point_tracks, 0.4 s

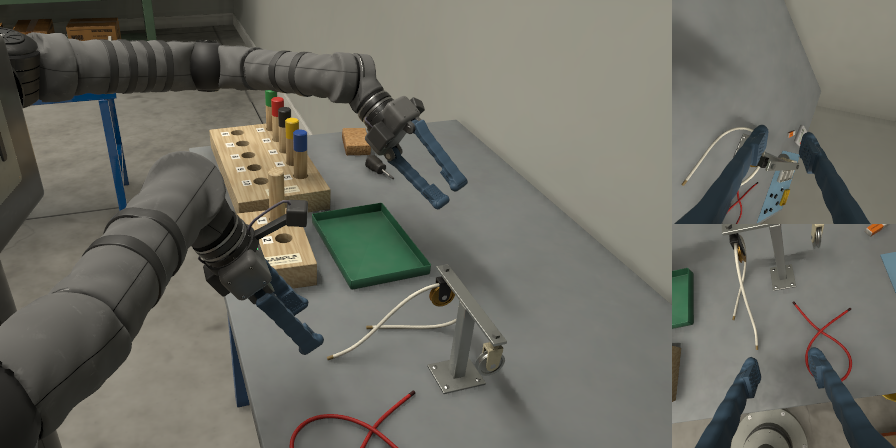R -47 130 828, 49 64 59, 29 52 -80, 60. L 179 -55 1011, 62 76 -17, 36 -48 -80, 40. Camera 1556, 2 -84 -54
0: (248.1, 266.5, 0.757)
1: (292.4, 302.0, 0.861)
2: (307.4, 341.1, 0.796)
10: (398.3, 134.1, 1.032)
11: (455.4, 178.8, 0.987)
12: (436.7, 198.3, 1.035)

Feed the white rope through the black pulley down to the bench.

done
